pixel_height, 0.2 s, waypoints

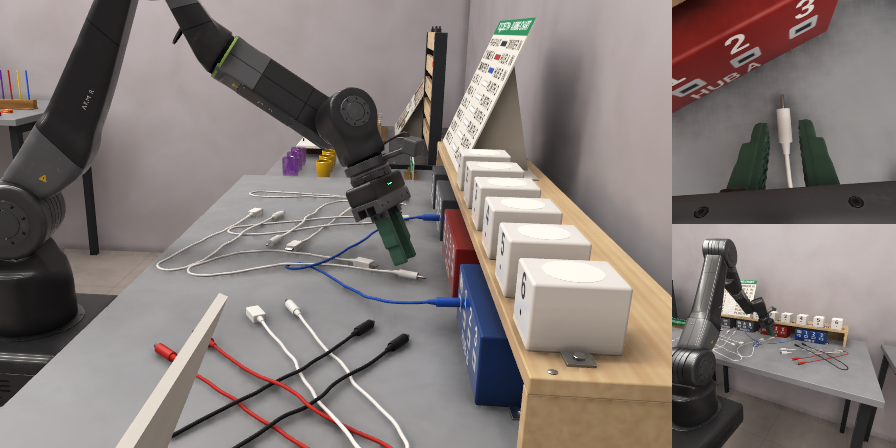R 106 324 939, 40 89 -22, -48 -1 -88, 23. Base. Camera 362, 0 28 96, 100 -1 0

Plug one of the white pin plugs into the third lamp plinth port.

R404264020500500500500 B500500500
